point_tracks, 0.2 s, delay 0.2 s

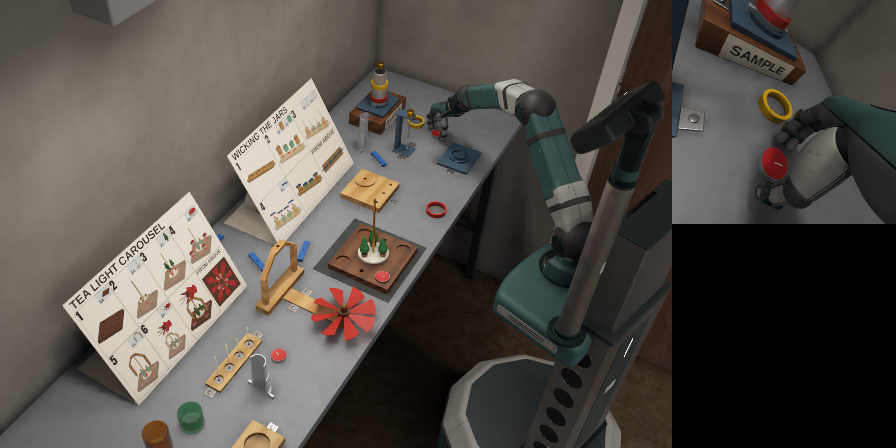R 330 -301 2399, -2 70 71, -35 -67 65, 51, tips 15 14 124, 24 79 125, 6 80 126. Base. Camera 1477, 1 -72 -70
0: (441.0, 99.8, 2.314)
1: (441.4, 136.7, 2.376)
2: (431.8, 123.9, 2.422)
3: (0.015, 0.014, 0.124)
4: (0.024, 0.079, 0.125)
5: (0.006, 0.080, 0.126)
base: (0.000, 0.000, 0.000)

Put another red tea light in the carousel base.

0: (440.9, 100.9, 2.317)
1: (440.7, 136.9, 2.382)
2: (432.2, 125.6, 2.422)
3: (0.015, 0.021, 0.124)
4: (0.024, 0.074, 0.125)
5: (0.006, 0.074, 0.125)
